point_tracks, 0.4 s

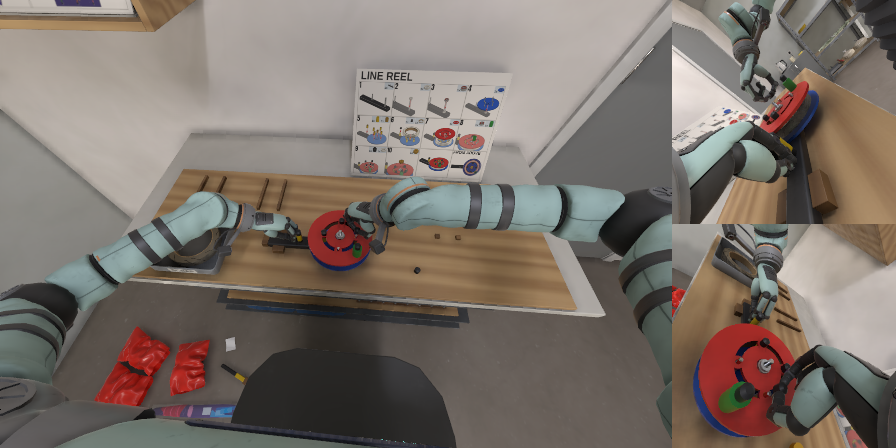R 51 16 589, 1 56 83, -69 -60 41, 3, tips 14 26 90, 15 48 92, 5 37 53. L -120 37 640, 30 49 82, -94 31 16, 0, tips 12 -43 102, 19 -46 105, 4 -40 103. Base. Camera 587, -1 -56 -83
0: (359.9, 197.1, 0.490)
1: (359.7, 232.7, 0.584)
2: (352.6, 226.8, 0.594)
3: (0.014, 0.026, 0.090)
4: (0.015, 0.048, 0.092)
5: (0.005, 0.037, 0.053)
10: (264.0, 213.1, 0.542)
11: (285.3, 238.3, 0.642)
12: (292.3, 236.0, 0.638)
13: (0.012, -0.043, 0.102)
14: (0.019, -0.046, 0.105)
15: (0.004, -0.040, 0.103)
base: (0.000, 0.000, 0.000)

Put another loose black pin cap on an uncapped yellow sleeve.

0: (359.2, 199.3, 0.495)
1: (358.5, 233.0, 0.591)
2: (352.6, 227.9, 0.599)
3: (0.015, 0.032, 0.088)
4: (0.016, 0.042, 0.089)
10: (266.2, 217.2, 0.555)
11: (285.8, 241.7, 0.655)
12: (292.7, 239.5, 0.652)
13: (0.014, -0.047, 0.100)
14: (0.017, -0.038, 0.103)
15: (0.003, -0.038, 0.103)
